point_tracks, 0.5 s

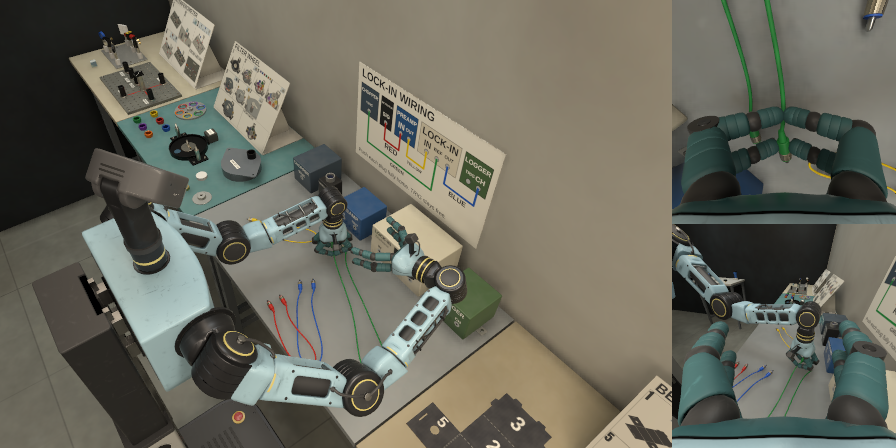R 95 42 1199, -72 -42 55, 68 -56 47, 112, tips 19 -66 131, 19 66 131, -19 66 131, -19 -66 131. L -10 90 1541, 0 70 72, -99 8 -8, 0, tips 19 7 109, 19 -8 109, -19 -12 108, -19 12 108. Base. Camera 1194, 0 -70 -72
0: (413.3, 262.6, 1.133)
1: (355.8, 255.9, 1.168)
2: (390.5, 224.9, 1.230)
3: (0.019, -0.066, 0.131)
4: (0.019, 0.066, 0.131)
5: (-0.019, 0.066, 0.131)
6: (-0.019, -0.066, 0.131)
10: (331.7, 225.2, 1.455)
11: (328.7, 251.8, 1.541)
12: (335.0, 251.2, 1.542)
13: (0.019, 0.007, 0.109)
14: (0.019, -0.008, 0.109)
15: (-0.019, -0.012, 0.108)
16: (-0.019, 0.012, 0.108)
base: (0.000, 0.000, 0.000)

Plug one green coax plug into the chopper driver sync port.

10: (319.9, 226.3, 1.424)
11: (317.6, 253.4, 1.509)
12: (324.0, 252.8, 1.511)
13: (0.019, 0.003, 0.107)
14: (0.019, -0.004, 0.106)
15: (-0.019, -0.008, 0.106)
16: (-0.019, 0.009, 0.106)
